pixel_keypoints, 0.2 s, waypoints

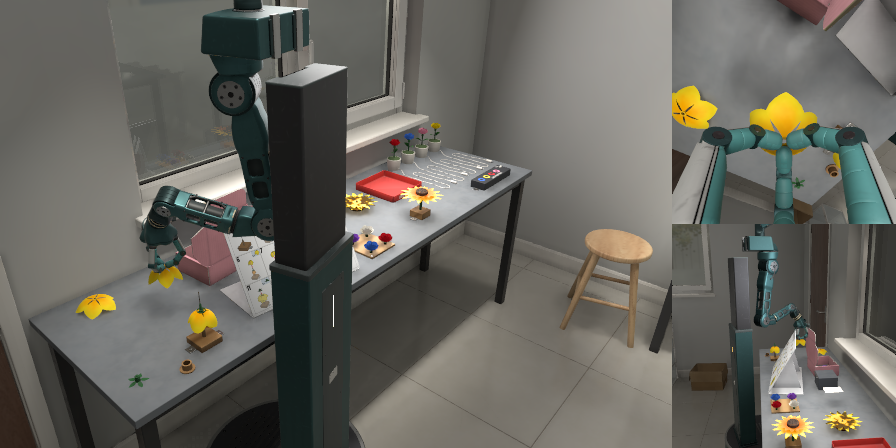R -485 125 1594, -1 88 47, 76 31 -57, 7, tips 0 -11 136, 11 6 136, -10 6 136. Base. Camera 996, 0 -89 -46

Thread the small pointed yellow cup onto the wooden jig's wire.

R323502464327559463331562467t500503498i495497496m505497496
